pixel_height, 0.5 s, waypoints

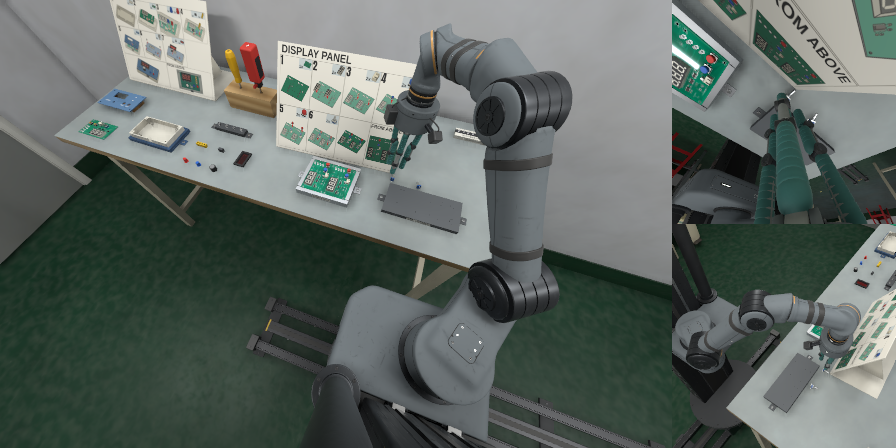R 178 564 500, -8 99 -10, 38 13 92, 30. Base. Camera 635, 0 88 47, 100 0 0

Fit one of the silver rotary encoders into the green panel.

R394169045484495502500
